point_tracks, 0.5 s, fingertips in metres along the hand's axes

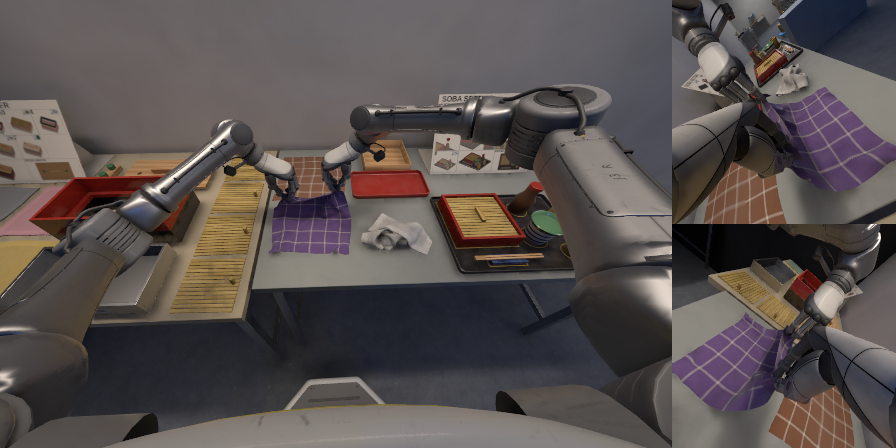R 1 -119 742, 0 62 79, -100 4 -4, 0, tips 18 44 133, 24 59 135, 6 52 134, -11 52 132. L -164 -91 751, 0 61 79, -100 4 -3, 0, tips 18 -47 133, 25 -62 136, 7 -60 135, -11 -54 131. Base. Head -3 50. Camera 1452, 0 -64 -77
0: (335.4, 153.6, 0.648)
1: (338.4, 185.6, 0.742)
2: (332.1, 185.8, 0.742)
3 thumb: (0.018, 0.044, 0.133)
4 index: (0.024, 0.059, 0.135)
5 middle: (0.006, 0.052, 0.134)
6 ring: (-0.011, 0.052, 0.132)
10: (276.9, 164.6, 0.657)
11: (281.0, 194.9, 0.751)
12: (287.3, 194.7, 0.752)
13 thumb: (0.018, -0.047, 0.133)
14 index: (0.025, -0.062, 0.136)
15 middle: (0.007, -0.060, 0.135)
16 ring: (-0.011, -0.054, 0.131)
base: (0.000, 0.000, 0.000)
head: (-0.051, 0.873)

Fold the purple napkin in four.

0: (335.3, 154.6, 0.650)
1: (338.3, 186.1, 0.746)
2: (332.1, 186.3, 0.745)
3 thumb: (0.019, 0.055, 0.129)
4 index: (0.023, 0.051, 0.133)
5 middle: (0.006, 0.051, 0.133)
6 ring: (-0.011, 0.053, 0.132)
10: (277.0, 165.4, 0.660)
11: (281.1, 195.3, 0.754)
12: (287.3, 195.1, 0.755)
13 thumb: (0.019, -0.058, 0.129)
14 index: (0.023, -0.052, 0.132)
15 middle: (0.007, -0.055, 0.133)
head: (-0.050, 0.873)
